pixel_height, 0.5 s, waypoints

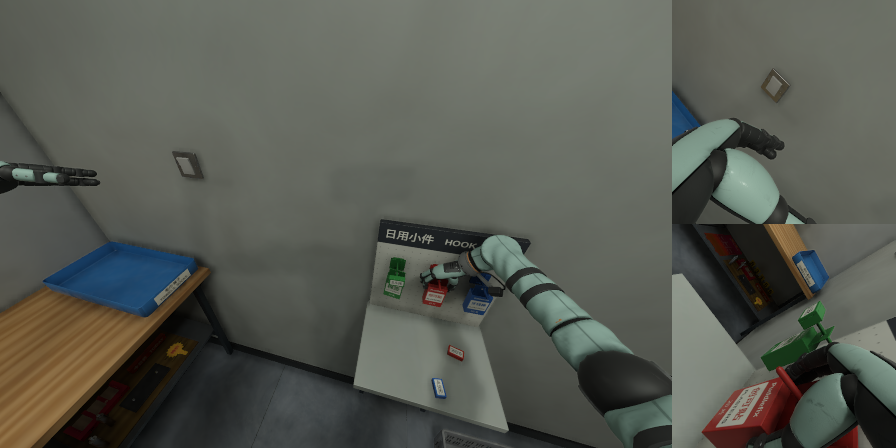R 302 539 448, 4 98 17, -97 -1 26, 51, tips 12 6 105, 17 70 105, 3 70 105. L -376 127 304, 85 26 47, 53 -30 -79, 81, tips 13 10 103, 18 -89 104, 3 -89 105. Base. Camera 751, 0 57 82, 100 0 0

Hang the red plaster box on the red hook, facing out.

R436286212500500500505t500498500i500503500m500503500 L074176624500500500500 B500500500
